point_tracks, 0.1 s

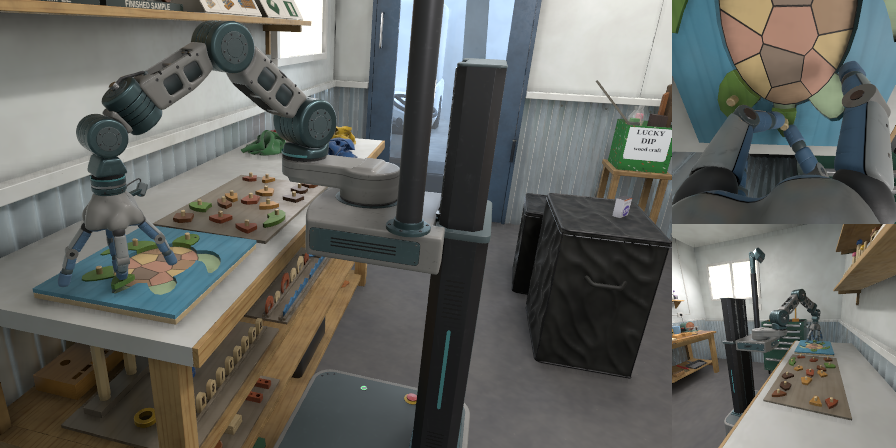R -421 87 975, -3 93 36, 53 33 -79, 6, tips 0 -12 156, 98 0 156, 0 13 156, -98 0 155. Base. Camera 1309, 3 -93 -36
0: (111.5, 210.0, 0.931)
1: (118.2, 265.2, 0.985)
2: (120.7, 270.5, 0.965)
3: (0.000, -0.012, 0.156)
4: (0.098, 0.000, 0.156)
5: (0.000, 0.013, 0.156)
6: (-0.098, 0.000, 0.155)
base: (0.000, 0.000, 0.000)

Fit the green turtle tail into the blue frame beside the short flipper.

0: (111.6, 209.8, 0.932)
1: (118.5, 265.6, 0.983)
2: (120.4, 269.6, 0.967)
3: (0.000, 0.001, 0.150)
5: (0.000, -0.009, 0.143)
6: (-0.097, 0.000, 0.156)
